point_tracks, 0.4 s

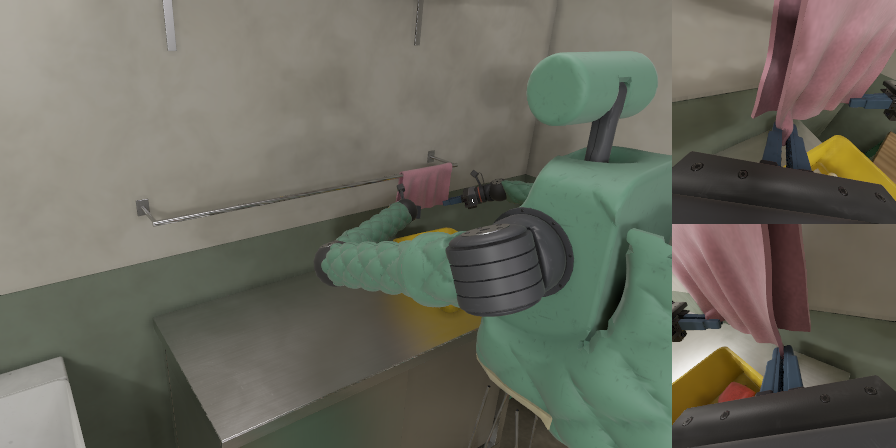R 439 -86 2005, -91 22 36, 27 -35 90, 3. L 263 -48 1904, 15 -3 99, 99 6 -15, 7. Base. Camera 948, 3 -92 -40
0: (475.4, 194.3, 1.962)
1: (444.9, 202.4, 1.995)
2: (445.3, 200.6, 2.015)
10: (403.9, 210.5, 1.785)
11: (408.1, 210.5, 1.902)
12: (400.8, 210.0, 1.906)
base: (0.000, 0.000, 0.000)

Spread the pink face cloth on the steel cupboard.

0: (484.1, 186.8, 1.915)
1: (454.5, 200.2, 1.946)
2: (454.8, 199.4, 1.965)
10: (411.7, 202.9, 1.736)
11: (417.2, 208.8, 1.849)
12: (410.1, 209.5, 1.855)
